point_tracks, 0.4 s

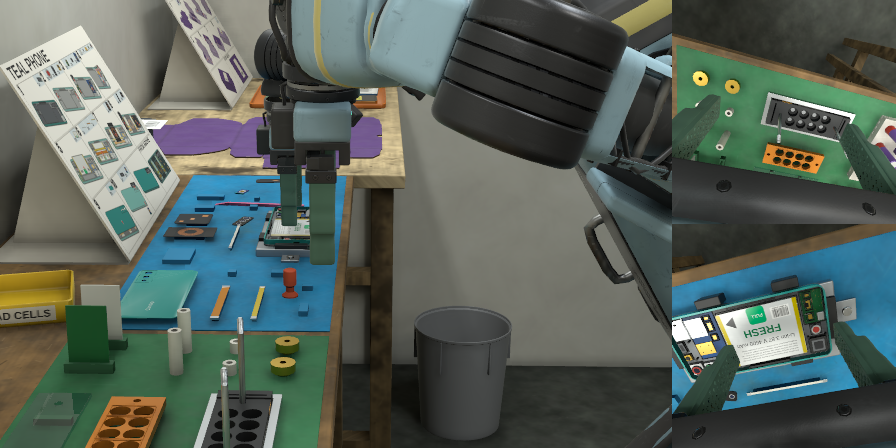R -61 -24 1512, 1 96 29, -4 29 -96, 87. L -12 4 989, 0 95 30, 0 30 -95, 110. Base. Camera 477, 0 -96 -29
0: (289.2, 120.4, 1.477)
1: (293.7, 195.5, 1.563)
2: (288.0, 217.0, 1.461)
10: (322.1, 96.6, 0.953)
11: (321.3, 251.3, 0.927)
12: (323.1, 207.4, 1.051)
base: (0.000, 0.000, 0.000)

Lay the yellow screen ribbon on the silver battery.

0: (276.1, 134.4, 1.394)
1: (282.4, 210.4, 1.492)
2: (273.9, 239.7, 1.368)
10: (321.8, 97.0, 0.952)
11: (320.9, 251.8, 0.926)
12: (322.8, 207.8, 1.050)
